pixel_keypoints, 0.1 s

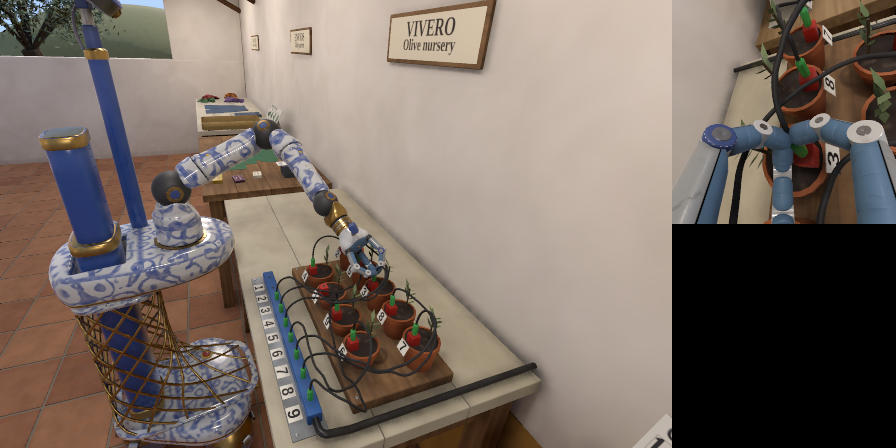R 114 130 925, 57 75 -33, -69 66 31, 0, tips 0 -1 132, 11 7 132, -9 4 131. Base. Camera 680, 3 -89 -45

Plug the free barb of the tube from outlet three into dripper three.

R513525515545569512535582518t500521480i474484472m524488474 B500500500
